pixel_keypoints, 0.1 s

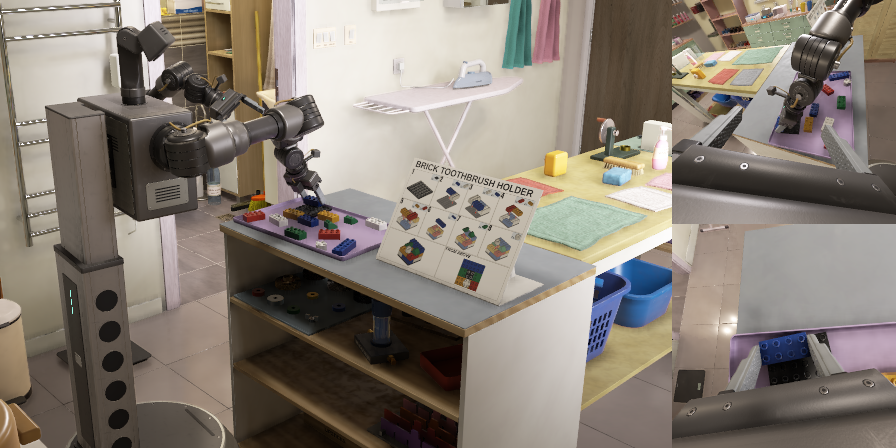R -74 -85 2728, 34 62 71, 80 20 -56, 62. L -272 -328 2658, 85 52 -14, -49 65 -58, 110. Base. Camera 870, 0 -94 -33

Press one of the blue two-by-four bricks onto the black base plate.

R463424500468457499484463501 L383317500 B500500500
